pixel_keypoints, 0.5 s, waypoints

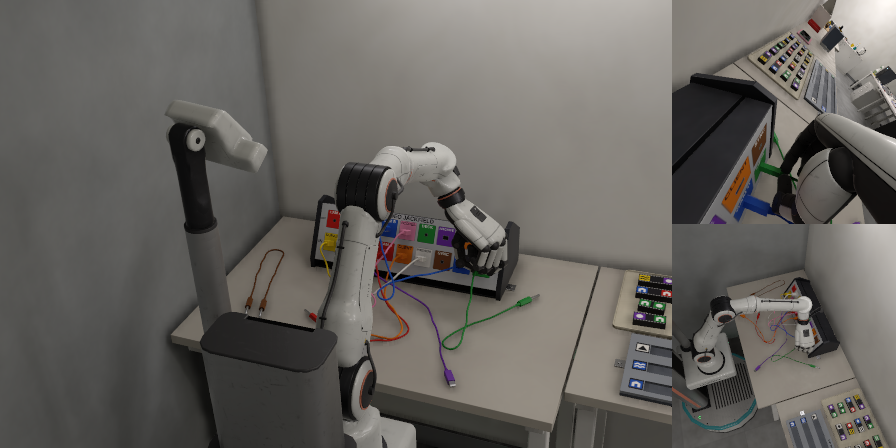R 335 119 1968, -6 88 46, 88 26 -39, 0, tips 23 55 154, 26 77 157, 9 62 96, -14 58 86, -30 58 78. Base. Camera 1178, -7 -87 -50

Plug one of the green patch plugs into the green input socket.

R646506502635570502643574502t506525485i506473482m500502494r499502494l499501495 B500500501
